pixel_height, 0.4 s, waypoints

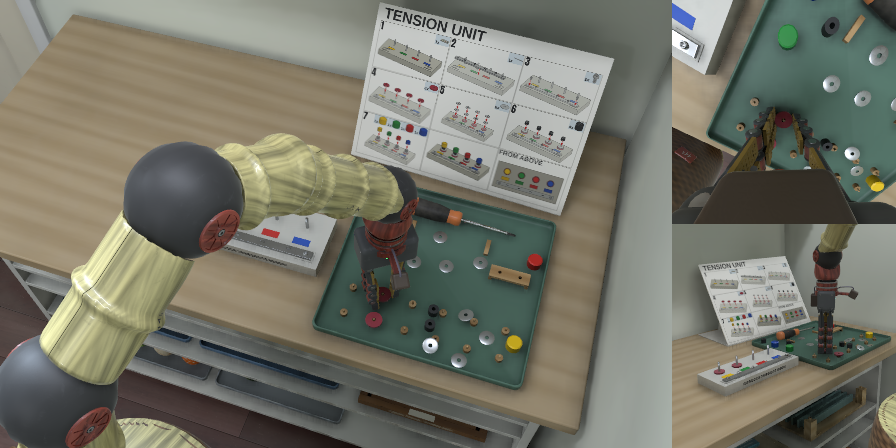R 53 1122 627, 0 100 0, 96 0 27, 27. Camera 1153, -2 83 56, 100 3 0

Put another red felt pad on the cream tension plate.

R382286041500500500495
